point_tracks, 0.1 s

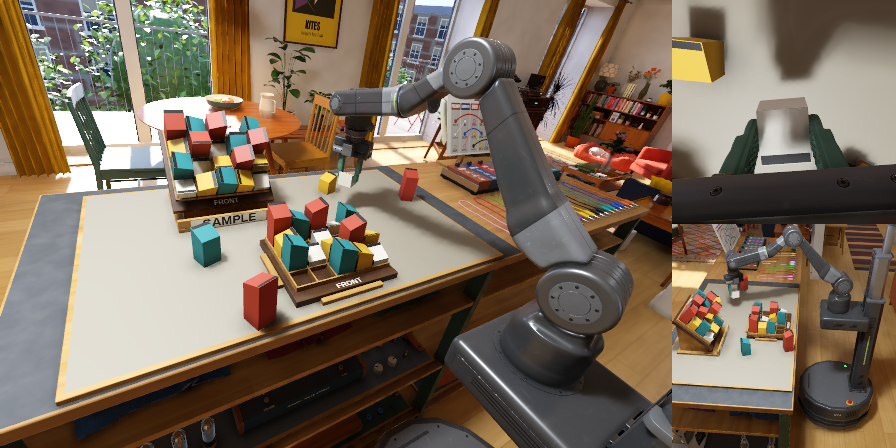R 39 -151 1022, -14 84 52, 88 35 -33, 43. Base. Camera 515, 14 -85 -51
0: (353.7, 137.8, 0.960)
1: (338.4, 172.2, 1.033)
2: (356.3, 178.2, 1.012)
base: (0.000, 0.000, 0.000)

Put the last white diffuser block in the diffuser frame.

0: (351.7, 134.0, 0.907)
1: (336.8, 171.5, 0.974)
2: (353.4, 176.1, 0.962)
